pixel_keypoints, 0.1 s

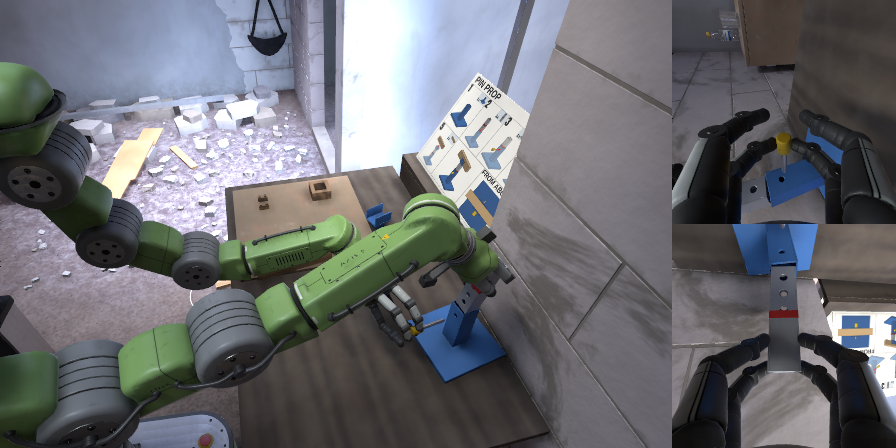R 282 82 761, 60 31 74, -40 -69 61, 27, tips 19 -21 146, 18 22 146, -18 22 146, -18 -22 147. L 147 218 831, 56 76 -33, -14 48 87, 32, tips 18 24 147, 18 -24 147, -18 -14 144, -18 15 145. Base. Camera 825, 1 -74 -67

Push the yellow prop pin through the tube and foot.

R627542503656577509645557497t500526488i501466483m501466483r501532485 L537588500568665503576654497t500499500i500501500m500512495r500488495 B500500500
